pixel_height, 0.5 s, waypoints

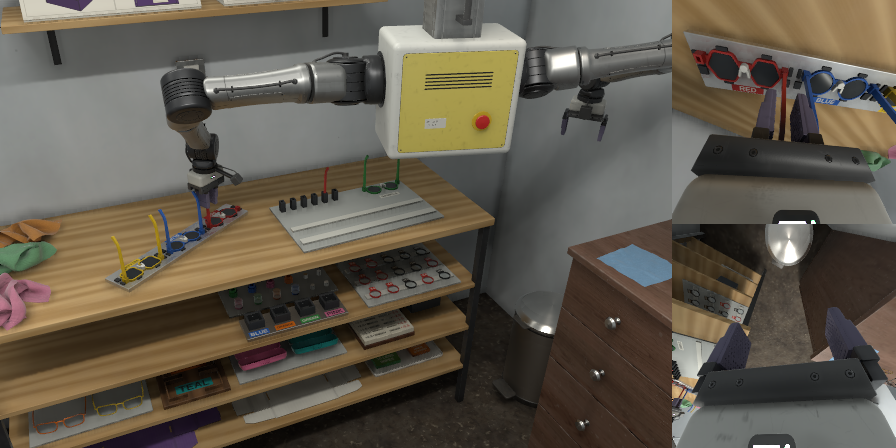R 745 713 1750, 0 100 0, 89 0 -45, 94. L -365 853 1568, -4 100 4, -53 1 -85, 21. Base. Camera 959, 0 51 86, 100 0 0

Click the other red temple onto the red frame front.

R581132245 L211182159500480499500 B500500500
